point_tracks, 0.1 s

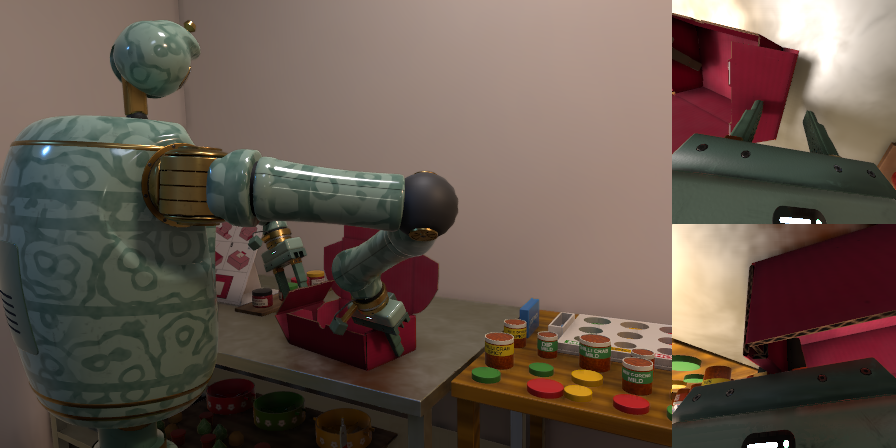R 117 249 1120, 38 80 46, -69 -9 72, 9. L -94 163 1308, 33 93 -18, -62 35 70, 57. Base. Camera 1273, -4 -99 -12
0: (372.6, 302.9, 1.064)
1: (398.9, 348.7, 1.109)
2: (387.8, 345.2, 1.130)
10: (279.2, 244.5, 1.329)
11: (285.8, 296.6, 1.335)
12: (304.5, 288.0, 1.281)
base: (0.000, 0.000, 0.000)

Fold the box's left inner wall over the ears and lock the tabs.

0: (372.7, 304.9, 1.065)
1: (397.7, 349.9, 1.113)
2: (388.4, 346.7, 1.130)
10: (288.2, 247.7, 1.307)
11: (294.8, 301.1, 1.312)
12: (315.6, 290.8, 1.254)
